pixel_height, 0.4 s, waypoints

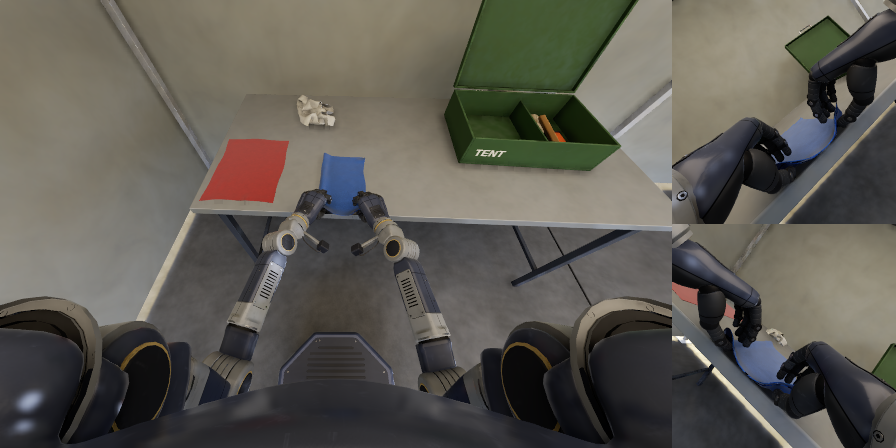R 74 598 449, -22 78 59, -27 -63 73, 15, tips 16 34 123, 21 63 125, 4 65 125, -12 61 121, -28 63 109. L -35 598 457, 27 78 56, -34 62 -70, 15, tips 15 -32 124, 21 -63 125, 4 -61 125, -13 -61 122, -28 -62 110. Base. Head 0 57. Camera 622, 0 84 54, 100 0 0

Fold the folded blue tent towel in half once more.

R358209021499500499490t499503501i500493500m500491500r500493500l500493500 L324207022500500500488t500494500i500507500m500507500r500506500l500507500 B500500500 E501500
